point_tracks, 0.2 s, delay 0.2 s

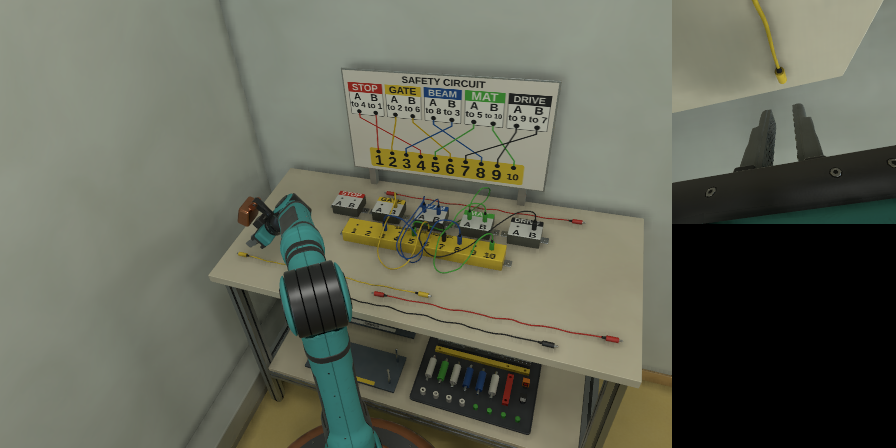R -254 50 1624, -60 37 71, -38 65 -66, 20. Base. Camera 1150, -14 -74 -66
0: (272.4, 224.8, 1.539)
1: (255.0, 234.9, 1.637)
2: (248.8, 243.6, 1.611)
base: (0.000, 0.000, 0.000)

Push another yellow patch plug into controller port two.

0: (274.3, 231.8, 1.555)
1: (256.7, 240.8, 1.652)
2: (250.5, 249.5, 1.626)
